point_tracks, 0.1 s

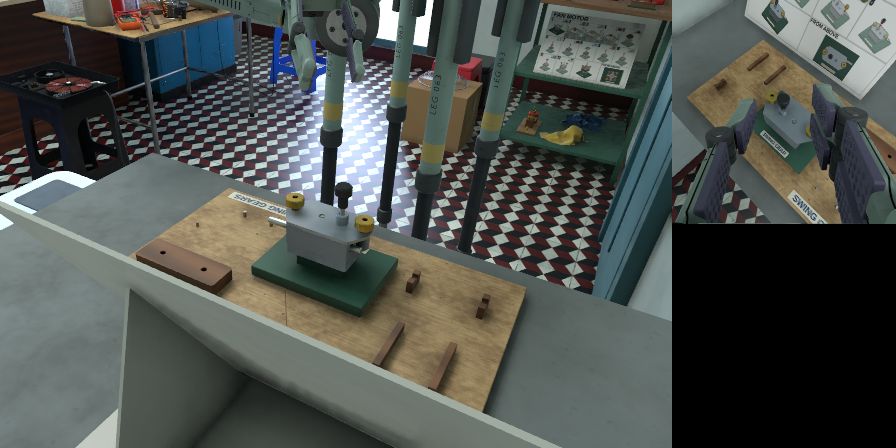R -5 -179 608, 16 95 -27, -96 10 -25, 45. Camera 437, 5 -83 -55
0: (314.0, -23.7, 0.640)
1: (357.8, 63.6, 0.616)
2: (302.0, 64.9, 0.600)

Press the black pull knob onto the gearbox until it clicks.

done
